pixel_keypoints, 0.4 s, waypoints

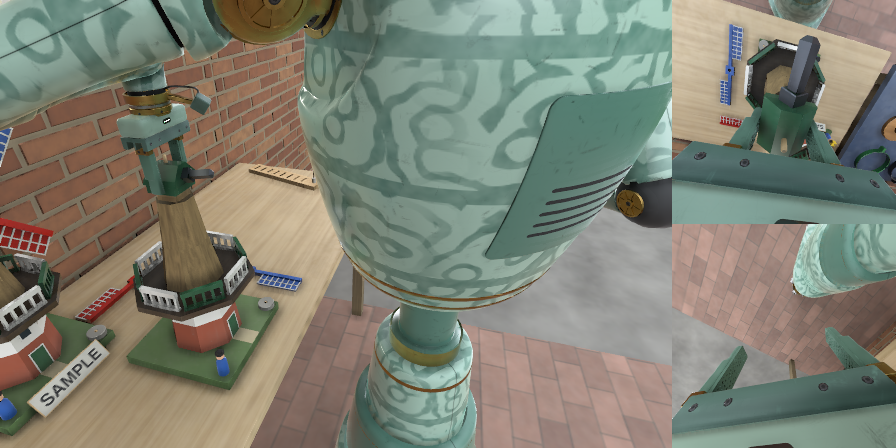R 380 -6 869, 1 86 50, -88 24 -40, 110. L -295 -79 674, 2 86 51, -28 50 -82, 57. Base. Camera 1402, -1 -86 -51

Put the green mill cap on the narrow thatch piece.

R675422500 L317340508323452514346429501 B500500500
